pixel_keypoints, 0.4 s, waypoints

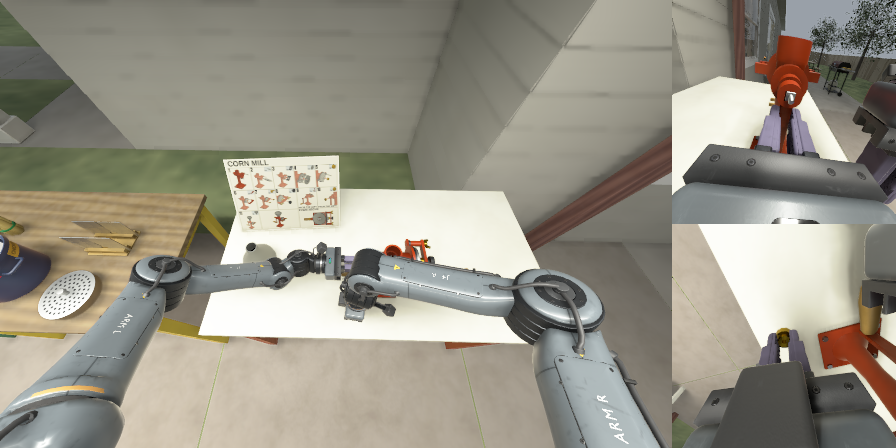R 50 264 698, -4 52 85, 15 -84 52, 17. L 89 128 717, 100 2 -1, -2 86 -51, 15. Base. Camera 830, 0 -53 -85

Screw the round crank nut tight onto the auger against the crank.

R519610501514630506515619494 L490557499528572491526545509 B500500500
